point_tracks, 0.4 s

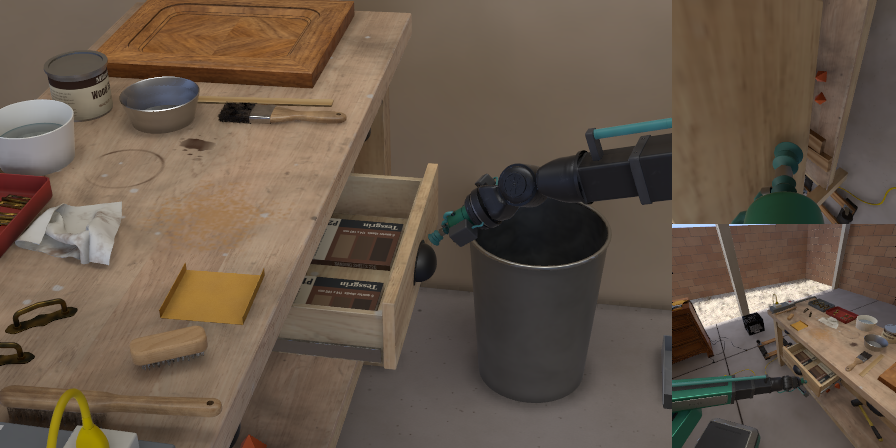R 153 27 1860, -74 45 49, 67 57 48, 40. Camera 1032, -5 -85 -53
0: (485.8, 205.9, 1.801)
1: (415.9, 228.9, 1.846)
2: (438.5, 249.3, 1.874)

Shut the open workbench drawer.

0: (430.1, 204.2, 1.823)
1: (361.0, 223.9, 1.866)
2: (382.9, 245.1, 1.896)
